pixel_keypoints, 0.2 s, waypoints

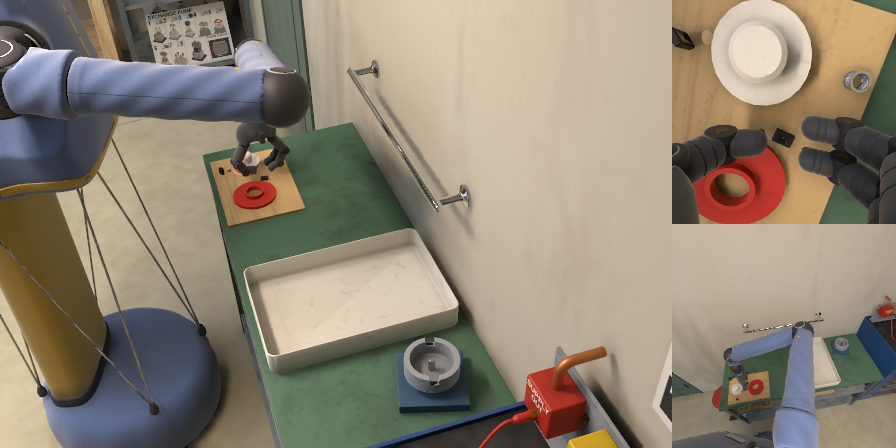R -208 -153 2159, 6 73 68, 88 -36 30, 27, tips 0 -26 158, 15 24 160, -15 24 160. Base. Camera 1281, -7 -77 -64

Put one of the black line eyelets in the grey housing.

R421371504419426504434418504t500500500i500500500m500501500
